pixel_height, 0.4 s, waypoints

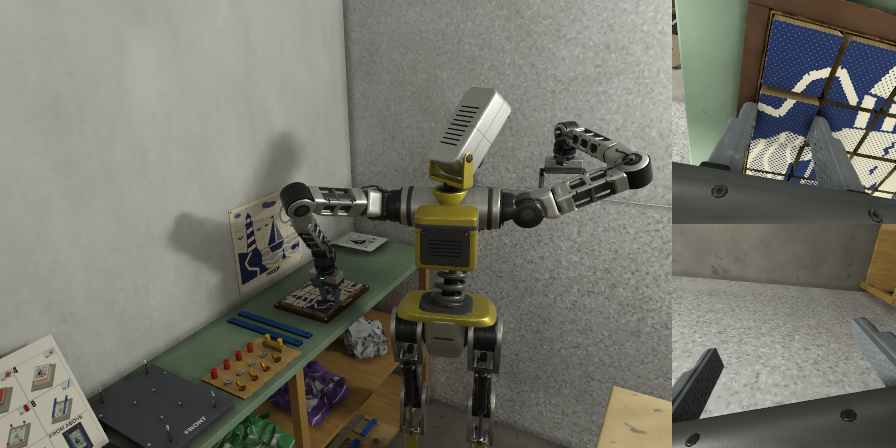R 722 551 1670, 0 100 0, -96 0 28, 110. L -70 879 1618, 8 99 13, -83 -1 56, 45. Base. Camera 920, -2 35 94, 100 6 0

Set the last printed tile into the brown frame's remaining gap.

R560192369 L330299038501500499511 B500500500
